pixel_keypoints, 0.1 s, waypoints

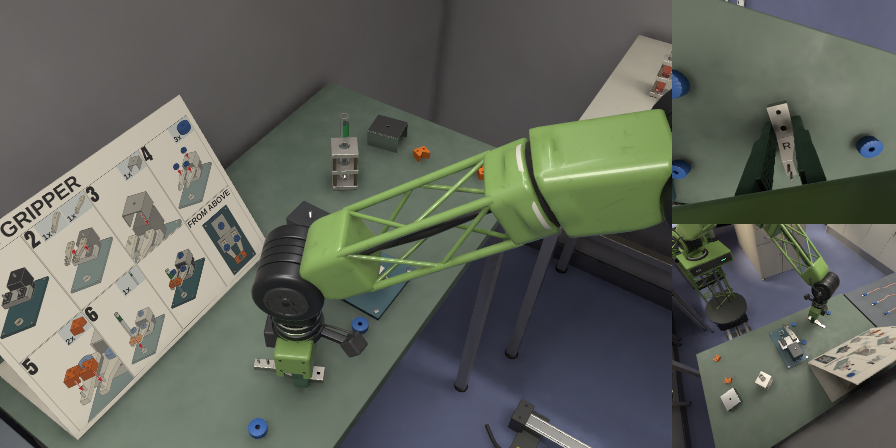R -48 223 949, 1 68 73, -11 73 -68, 21. Base. Camera 844, -1 -68 -73

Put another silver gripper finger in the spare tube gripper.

R463626475467690470469707485 B500500500
